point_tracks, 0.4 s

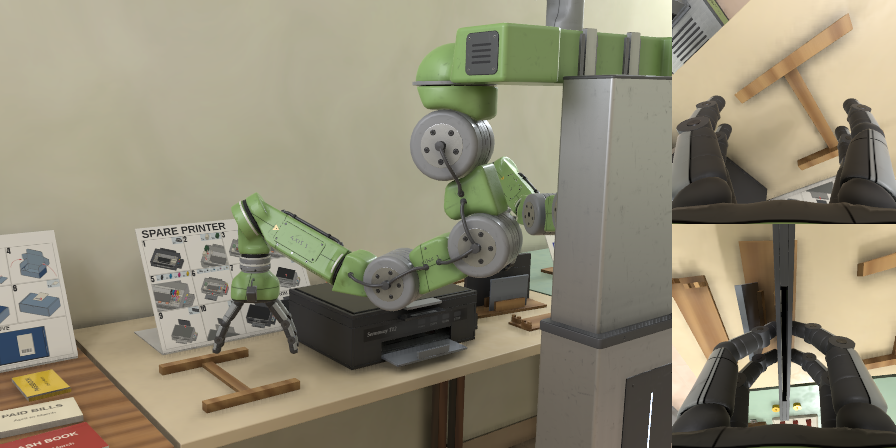R 443 114 1978, 0 98 18, -46 -16 87, 6, tips 18 -10 146, 18 12 146, -18 11 146, -18 -11 146. L -156 235 1416, 0 99 17, -100 0 0, 126, tips 19 74 147, 18 -74 146, -18 -74 147, -18 74 147. Base. Camera 567, 0 -99 -17
0: (498.7, 221.4, 1.957)
1: (500.1, 265.6, 1.966)
2: (493.9, 263.6, 1.989)
3: (0.018, -0.010, 0.146)
4: (0.018, 0.012, 0.146)
5: (-0.018, 0.011, 0.146)
6: (-0.018, -0.011, 0.146)
10: (254.6, 283.3, 1.396)
11: (218.3, 342.6, 1.416)
12: (292.8, 343.0, 1.416)
13: (0.019, 0.074, 0.147)
14: (0.018, -0.074, 0.146)
15: (-0.018, -0.074, 0.147)
16: (-0.018, 0.074, 0.147)
base: (0.000, 0.000, 0.000)

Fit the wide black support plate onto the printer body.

0: (499.8, 209.8, 1.951)
1: (500.0, 254.0, 1.963)
2: (495.3, 252.5, 1.981)
3: (0.018, 0.021, 0.126)
4: (0.018, -0.031, 0.114)
5: (-0.018, -0.031, 0.115)
6: (-0.018, 0.029, 0.117)
10: (254.5, 283.4, 1.395)
11: (218.3, 342.7, 1.416)
12: (292.8, 343.0, 1.415)
